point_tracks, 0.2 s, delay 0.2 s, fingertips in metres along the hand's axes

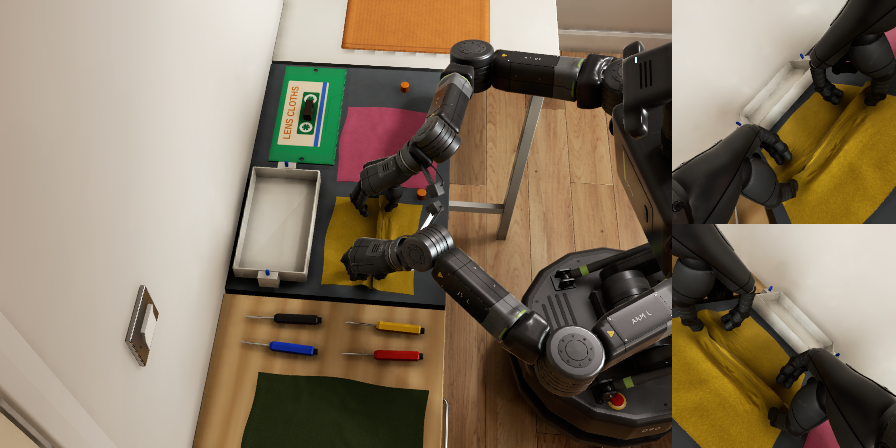R 83 -34 1672, -6 56 83, -99 7 -12, 34, tips 15 20 124, 24 68 125, 6 69 125, -10 40 66, -21 39 59. L 65 94 1590, -4 52 85, 92 36 -17, 28, tips 15 -25 124, 24 -67 126, 6 -68 125, -10 -40 66, -21 -39 60. Base. Camera 1399, -4 -55 -84
0: (380.4, 171.9, 1.573)
1: (387.0, 205.9, 1.676)
2: (361.9, 207.6, 1.669)
3 thumb: (0.015, 0.020, 0.124)
4 index: (0.024, 0.068, 0.125)
5 middle: (0.006, 0.069, 0.125)
6 ring: (-0.010, 0.040, 0.066)
7 little: (-0.021, 0.039, 0.059)
10: (372.1, 239.9, 1.487)
11: (378.1, 274.1, 1.586)
12: (356.2, 265.5, 1.594)
13 thumb: (0.015, -0.025, 0.124)
14 index: (0.024, -0.067, 0.126)
15 middle: (0.006, -0.068, 0.125)
16 ring: (-0.010, -0.040, 0.066)
17 little: (-0.021, -0.039, 0.060)
base: (0.000, 0.000, 0.000)

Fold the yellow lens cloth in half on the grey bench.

0: (385.3, 172.2, 1.576)
1: (390.1, 206.2, 1.678)
2: (366.7, 207.6, 1.672)
3 thumb: (0.015, 0.016, 0.124)
4 index: (0.024, 0.060, 0.125)
5 middle: (0.006, 0.061, 0.125)
10: (376.5, 242.2, 1.487)
11: (378.6, 275.0, 1.587)
12: (363.1, 268.7, 1.593)
13 thumb: (0.015, -0.032, 0.125)
14 index: (0.024, -0.057, 0.126)
15 middle: (0.006, -0.060, 0.125)
